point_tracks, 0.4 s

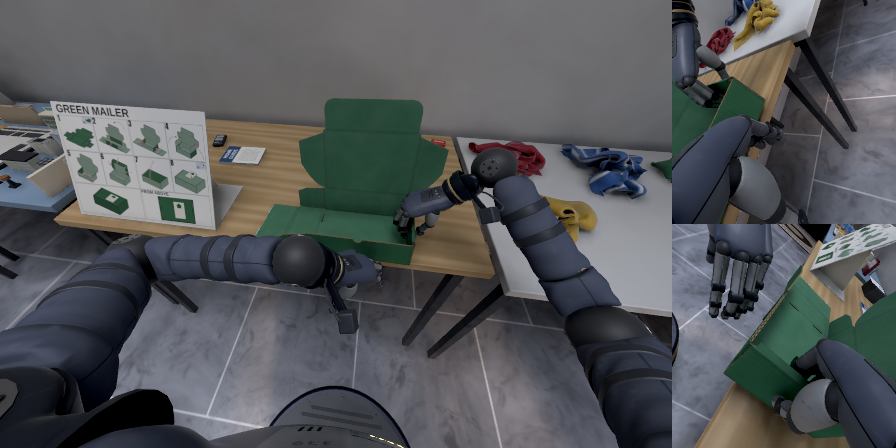R 184 24 593, -1 66 75, -99 -12 10, 3, tips 16 40 122, 19 58 125, 4 58 125, -13 59 121, -27 59 109. L 44 150 516, 0 66 75, -85 39 -35, 96, tips 15 12 123, 21 -106 124, 4 -106 125, -12 -107 121, -28 -103 103. Base. Head 8 49. Camera 1301, 0 -66 -75
0: (423.8, 196.5, 0.503)
1: (414.9, 233.5, 0.592)
2: (405.3, 232.3, 0.594)
3: (0.016, 0.040, 0.122)
4: (0.019, 0.058, 0.125)
5: (0.004, 0.058, 0.125)
6: (-0.013, 0.059, 0.121)
7: (-0.027, 0.059, 0.109)
10: (360.0, 262.9, 0.427)
11: (332.5, 307.2, 0.496)
12: (377.3, 280.4, 0.536)
13: (0.015, 0.012, 0.123)
14: (0.021, -0.106, 0.124)
15: (0.004, -0.106, 0.125)
16: (-0.012, -0.107, 0.121)
17: (-0.028, -0.103, 0.103)
base: (0.000, 0.000, 0.000)
head: (0.141, 0.851)

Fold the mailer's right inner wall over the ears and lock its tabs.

0: (424.4, 196.1, 0.502)
1: (414.7, 233.1, 0.591)
2: (406.4, 232.1, 0.593)
3: (0.019, 0.068, 0.108)
4: (0.020, 0.035, 0.115)
5: (0.004, 0.048, 0.120)
6: (-0.012, 0.056, 0.120)
7: (-0.027, 0.058, 0.109)
10: (360.0, 262.9, 0.427)
11: (332.5, 307.2, 0.496)
12: (377.3, 280.5, 0.536)
13: (0.016, 0.012, 0.124)
15: (0.004, -0.106, 0.126)
17: (-0.028, -0.105, 0.102)
head: (0.138, 0.851)
